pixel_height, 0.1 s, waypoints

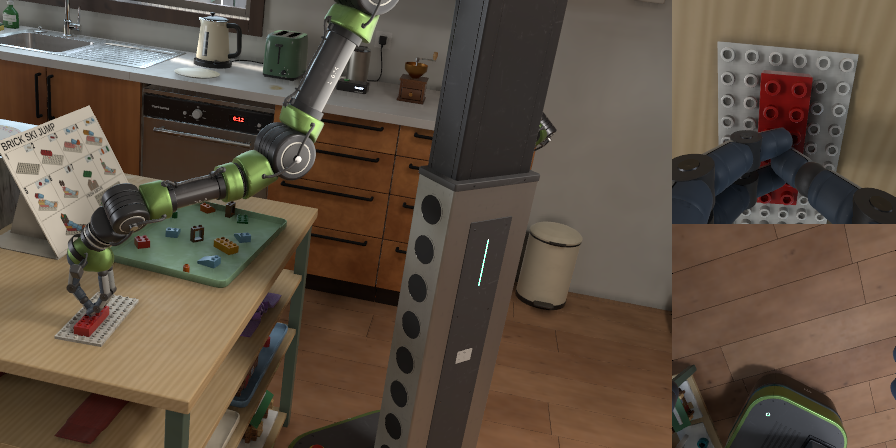R 608 715 2170, 3 100 7, 92 0 -39, 126, tips 0 -75 146, 12 74 147, -12 74 147. L -407 766 1306, 0 100 0, -99 0 14, 0, tips 0 1 144, 12 -4 146, -12 -4 146. Base. Camera 814, 4 38 93, 99 -12 0

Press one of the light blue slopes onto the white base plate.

R502191099500500500500 L090305049500500499500t500497499i500503499m500504498 B500500500
